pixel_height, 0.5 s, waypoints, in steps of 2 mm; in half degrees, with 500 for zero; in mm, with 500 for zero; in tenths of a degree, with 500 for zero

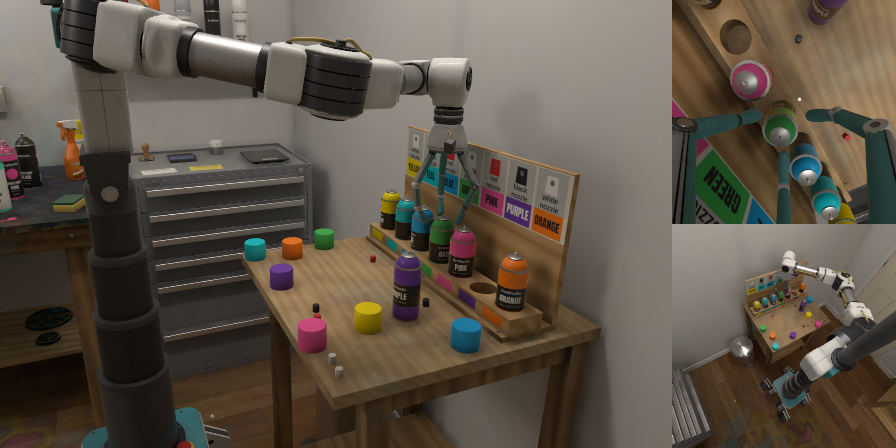R 231 365 1092, 0 100 0, -80 0 61, 63, tips 0 -39 199, 33 19 199, -33 19 199. Base. Camera 1364, 0 33 94, 100 -1 0

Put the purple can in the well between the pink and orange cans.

R408243501500500500501t500499500i500500500m500500500 B500500500
